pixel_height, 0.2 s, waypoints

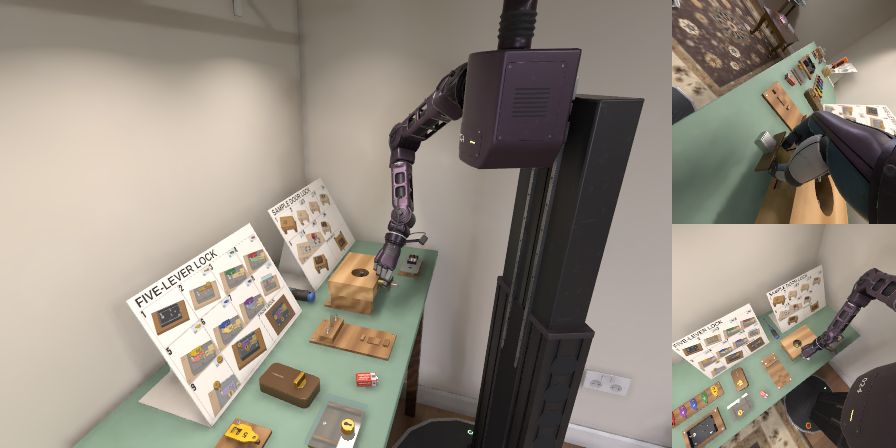R 138 577 986, -20 98 6, -37 -1 -93, 8, tips 13 25 104, 13 54 105, 5 38 53, -9 35 47, -18 35 43. Base. Camera 652, -1 37 93, 100 2 0

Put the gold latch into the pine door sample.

R383281075500500500492t501512497i502489496m500499501r500500500l500500500 B500500500
